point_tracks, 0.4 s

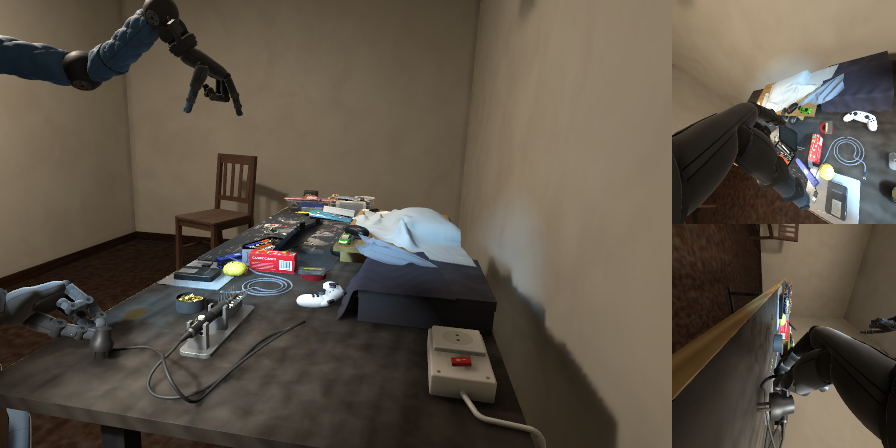R -420 182 744, 81 52 26, 0 -45 89, 0, tips 17 37 125, 24 53 126, 6 53 126, -14 42 56. L -287 -270 1008, -4 98 21, -82 9 -56, 71, tips 17 13 122, 29 -105 124, 6 -44 75, -13 -40 67. Camera 390, 4 -98 -21
0: (22.2, 295.1, 0.712)
1: (88.8, 332.1, 0.735)
2: (94.7, 324.4, 0.753)
3: (0.017, 0.037, 0.125)
4: (0.024, 0.053, 0.126)
5: (0.006, 0.053, 0.126)
6: (-0.014, 0.042, 0.056)
10: (211.7, 53.7, 0.983)
11: (193.2, 106.8, 0.983)
12: (231.4, 109.2, 1.034)
13: (0.017, 0.013, 0.122)
14: (0.029, -0.105, 0.124)
15: (0.006, -0.044, 0.075)
16: (-0.013, -0.040, 0.067)

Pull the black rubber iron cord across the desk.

0: (21.9, 297.2, 0.712)
1: (89.2, 333.5, 0.736)
2: (94.9, 325.6, 0.754)
3: (0.019, 0.058, 0.118)
4: (0.023, 0.042, 0.121)
5: (0.006, 0.044, 0.121)
6: (-0.013, 0.043, 0.056)
10: (211.6, 53.7, 0.983)
11: (193.2, 106.8, 0.983)
12: (231.3, 109.1, 1.034)
14: (0.029, -0.105, 0.123)
